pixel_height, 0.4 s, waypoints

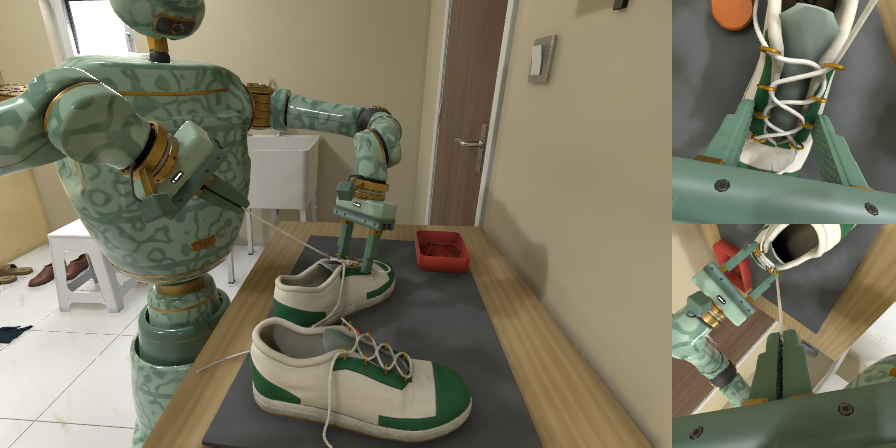R -143 163 491, 52 62 58, -69 71 -13, 2. L 33 314 600, -19 96 -19, -70 0 72, 52. Base. Camera 406, 0 37 93, 100 0 0

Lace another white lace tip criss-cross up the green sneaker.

R205182280502495502498 L353260091500501500494 B500500500
